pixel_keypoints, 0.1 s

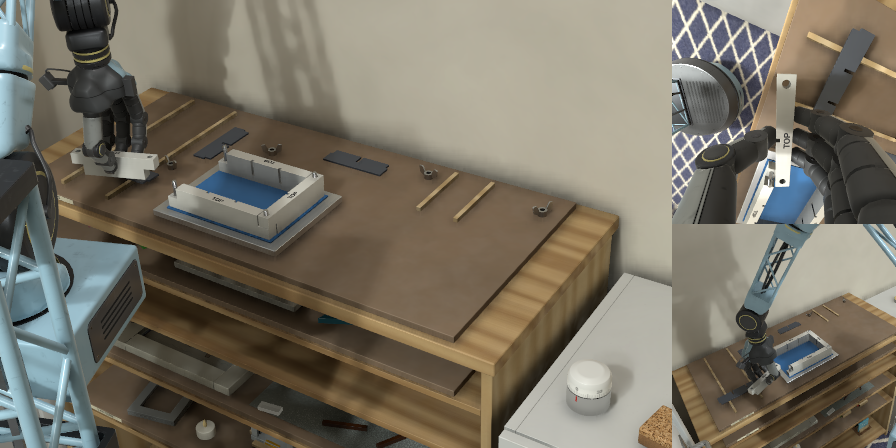R -376 -117 1899, 8 82 57, 29 -56 78, 14, tips 0 -20 175, 30 17 178, 0 18 178, -30 18 178. Camera 1010, -6 -84 -54

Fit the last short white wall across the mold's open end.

R288292500299391502301382497t500516493i500491497m500490496r500491497
